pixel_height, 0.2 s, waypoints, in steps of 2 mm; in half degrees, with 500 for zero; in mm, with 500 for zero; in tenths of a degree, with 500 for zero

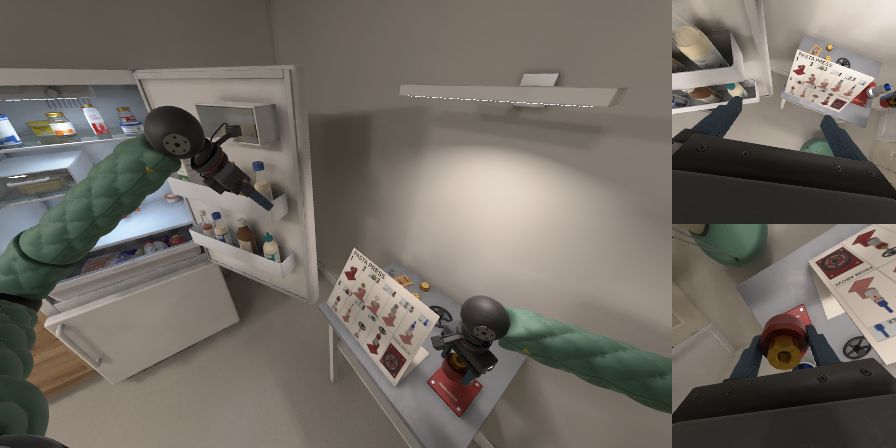R 313 631 292, 0 100 0, -37 0 93, 59. L -207 248 518, 38 81 46, 70 8 -71, 110. Base. Camera 1685, 0 54 84, 100 0 0

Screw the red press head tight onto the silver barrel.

R464353544500482500490 L254195719500500500500 B500500500
